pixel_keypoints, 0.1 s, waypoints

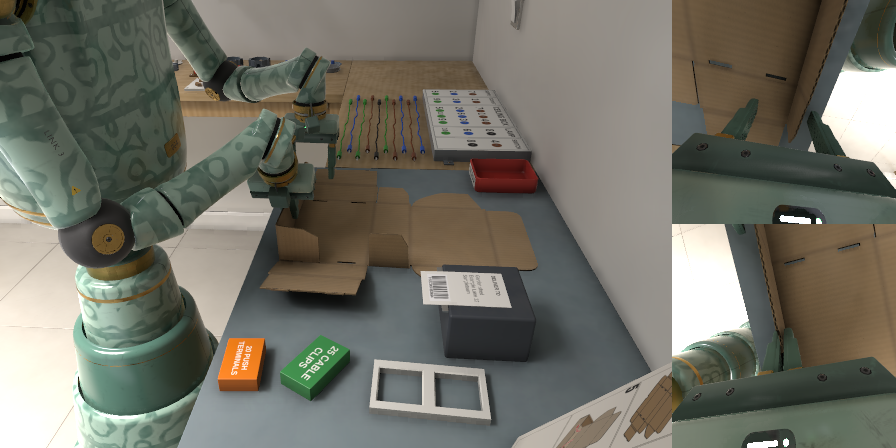R -85 -24 1004, 9 53 84, 99 4 -13, 3. L -50 -111 1119, 1 87 50, -99 -6 12, 70. Base. Camera 518, -2 -87 -50

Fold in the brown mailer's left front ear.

R443422500450479500458480501 L479335511458414511502417510 B500500499
